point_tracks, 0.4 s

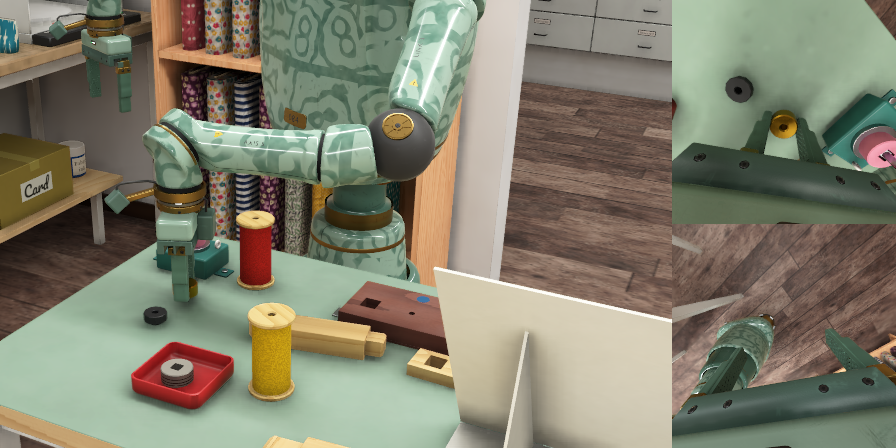R -423 -236 1736, -3 92 40, -63 -33 70, 110. L -213 86 1301, -3 92 40, 2 -40 92, 34. Base. Camera 1432, 3 -92 -40
0: (104.3, 32.8, 1.688)
1: (125.3, 105.1, 1.691)
2: (93.2, 88.9, 1.782)
10: (179.7, 205.1, 1.253)
11: (186.5, 275.4, 1.326)
12: (179.8, 293.3, 1.276)
base: (0.000, 0.000, 0.000)

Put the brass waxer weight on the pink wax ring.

0: (104.3, 32.8, 1.688)
1: (125.3, 105.0, 1.691)
2: (93.2, 88.9, 1.782)
10: (180.4, 157.5, 1.247)
11: (182.7, 231.3, 1.318)
12: (184.4, 246.4, 1.272)
base: (0.000, 0.000, -0.001)
